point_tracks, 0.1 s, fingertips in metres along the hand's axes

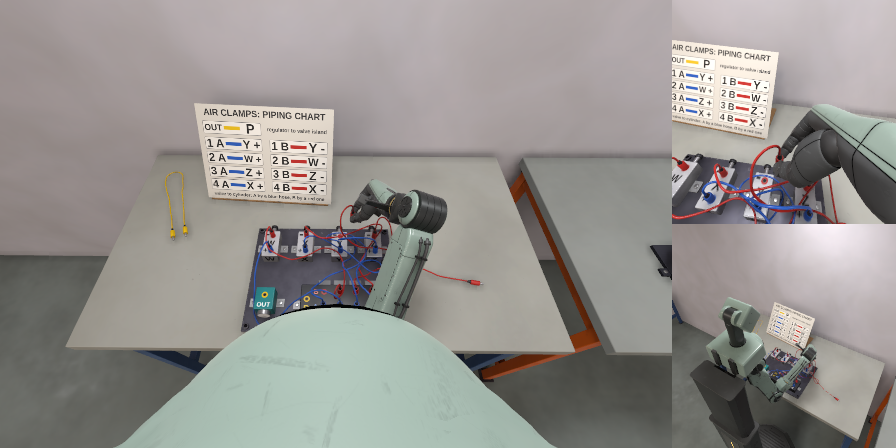R 52 -26 792, -49 44 75, 18 -79 59, 0, tips 19 44 149, 21 71 150, 8 54 76, -13 52 67. Base. Head 0 56. Camera 811, 0 -56 -83
0: (382.5, 189.3, 0.703)
1: (354.0, 216.2, 0.787)
2: (355.1, 210.3, 0.798)
3 thumb: (0.019, 0.044, 0.149)
4 index: (0.021, 0.071, 0.150)
5 middle: (0.008, 0.054, 0.076)
6 ring: (-0.013, 0.052, 0.067)
base: (0.000, 0.000, 0.000)
head: (0.001, 0.977)

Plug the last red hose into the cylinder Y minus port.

0: (382.5, 189.2, 0.702)
1: (354.1, 216.1, 0.786)
2: (355.2, 210.3, 0.798)
3 thumb: (0.022, 0.053, 0.145)
4 index: (0.022, 0.063, 0.147)
5 middle: (0.008, 0.054, 0.075)
